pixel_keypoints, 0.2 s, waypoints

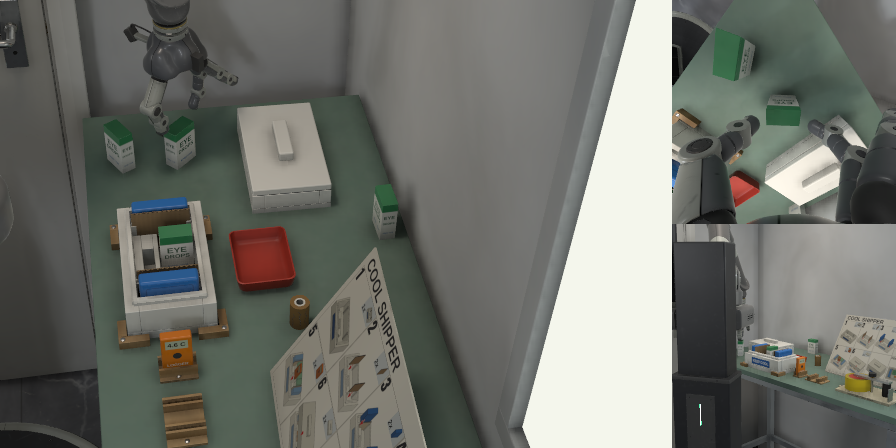R -289 -206 2052, -3 71 71, 56 -57 60, 66, tips 0 -46 176, 30 125 157, 0 43 178, -30 123 159. Base. Camera 1394, 4 -72 -69

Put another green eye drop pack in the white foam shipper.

R339266507327363506359324508t500499500i500499500m500500500r500502498 B500500500
